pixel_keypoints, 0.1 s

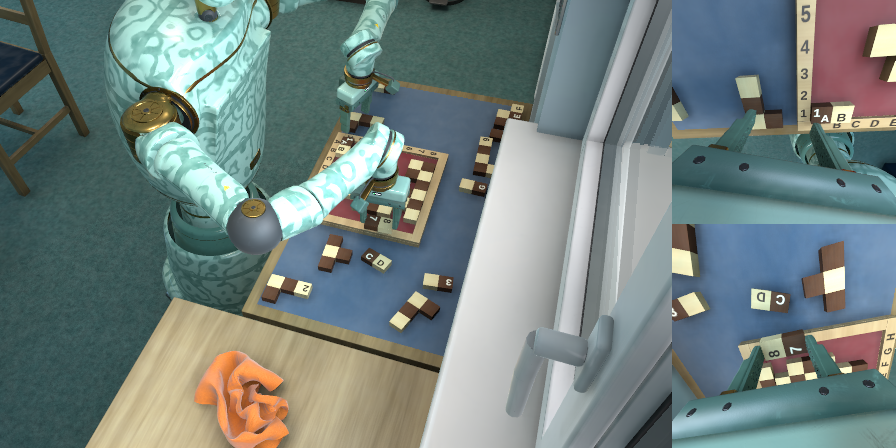R 91 -10 1322, 4 63 78, -95 -20 22, 58. L 48 -262 1553, -4 58 81, -59 64 -49, 75. Base. Camera 1100, -5 -63 -78

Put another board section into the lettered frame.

R556401528570465526539456525 L521274517510349513523313517 B500500500
